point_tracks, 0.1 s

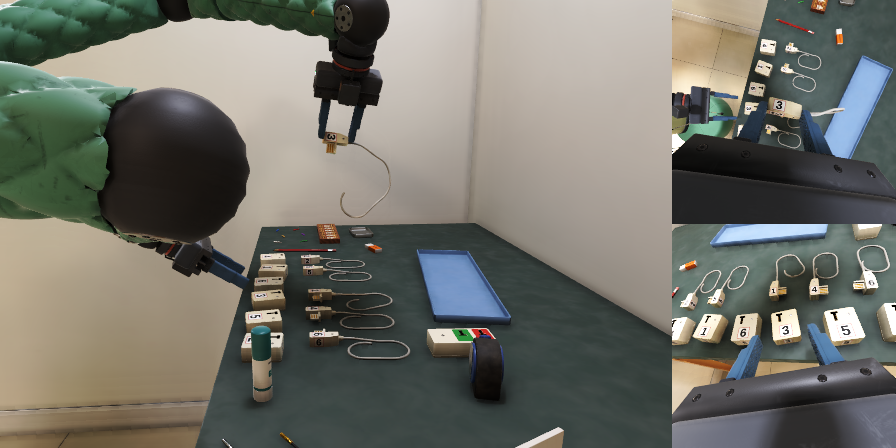R -183 96 880, 78 51 36, 29 22 -93, 64. L 2 -169 864, -18 75 64, 98 9 17, 46. Camera 359, 0 -98 -22
0: (180.8, 242.2, 0.837)
1: (236.0, 267.1, 0.920)
2: (240.2, 281.3, 0.841)
10: (349.1, 69.3, 0.788)
11: (353.4, 133.8, 0.869)
12: (318.6, 129.3, 0.858)

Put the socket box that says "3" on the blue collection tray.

0: (185.0, 250.5, 0.843)
1: (239.9, 274.7, 0.924)
2: (244.0, 289.5, 0.845)
10: (346.5, 82.5, 0.783)
11: (348.6, 143.6, 0.870)
12: (319.0, 140.1, 0.861)
